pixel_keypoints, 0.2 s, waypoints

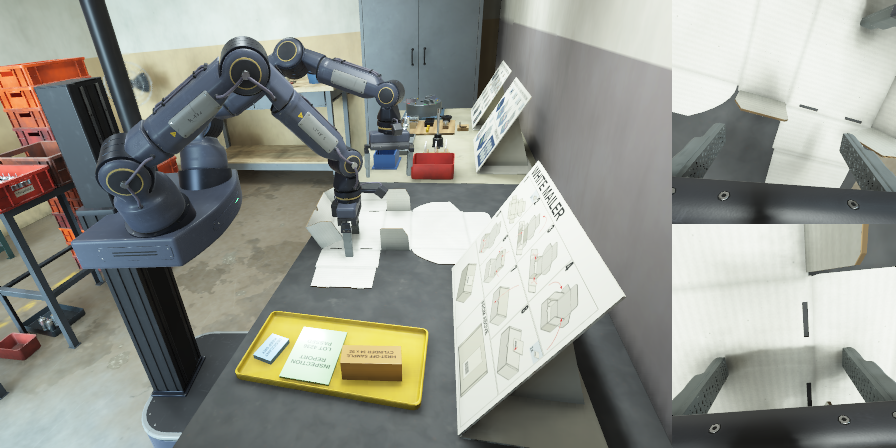R 44 44 1058, 10 88 46, -18 47 -87, 110. L 155 -154 1172, 3 90 43, -100 4 -1, 110. Base. Camera 541, -9 -88 -46

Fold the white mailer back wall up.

R511467504519510507511548501 L560376503535433515579437499
